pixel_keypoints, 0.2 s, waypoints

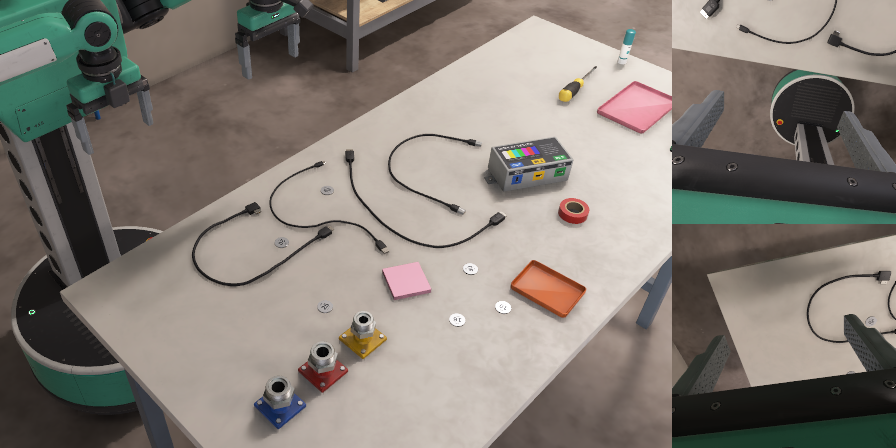R -383 -162 1267, 0 72 69, 72 -48 50, 110. L -131 -326 1440, 0 72 69, -72 48 -50, 110. Base. Camera 1065, 0 -72 -69

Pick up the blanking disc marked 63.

R267273500 L430172500 B526550466
